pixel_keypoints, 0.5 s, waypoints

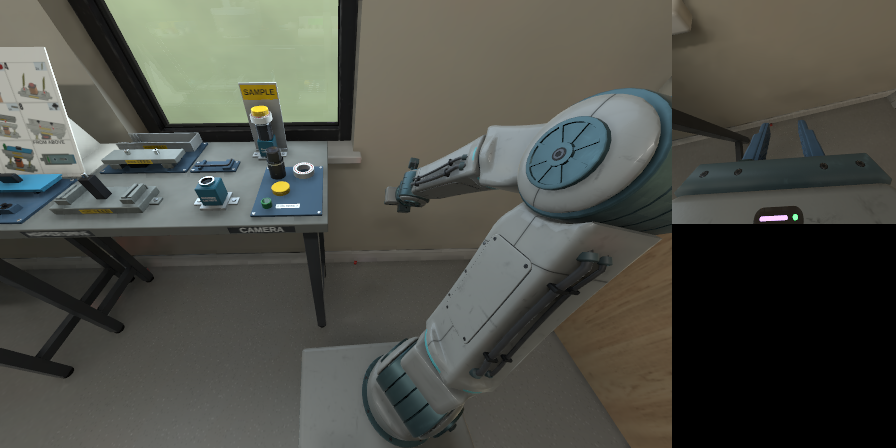R 210 -74 752, 9 5 99, 99 9 -9, 40. Base. Camera 1162, 0 -69 -73

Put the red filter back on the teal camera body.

R560500630 B500500500
